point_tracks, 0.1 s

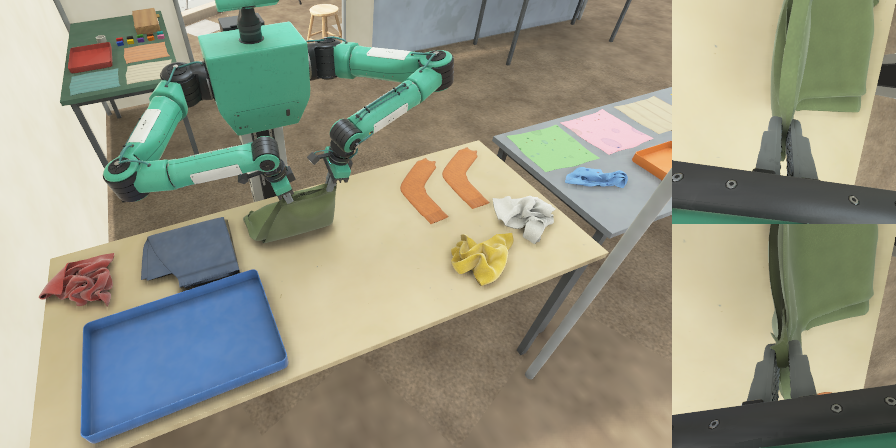R -148 -83 1257, 18 49 85, -38 -76 52, 10. L -21 -120 1290, -24 60 76, -31 -79 53, 6. Base. Camera 1870, -2 -70 -72
0: (275.0, 172.9, 1.155)
1: (288.5, 199.8, 1.250)
2: (285.3, 192.6, 1.265)
10: (337.5, 157.5, 1.199)
11: (327.1, 181.9, 1.297)
12: (329.6, 188.1, 1.284)
base: (0.000, 0.000, 0.000)

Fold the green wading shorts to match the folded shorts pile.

0: (272.2, 169.9, 1.165)
1: (285.6, 196.2, 1.260)
2: (282.9, 190.1, 1.274)
10: (334.3, 154.7, 1.209)
11: (324.2, 179.1, 1.308)
12: (326.7, 185.2, 1.294)
base: (0.013, 0.002, 0.000)
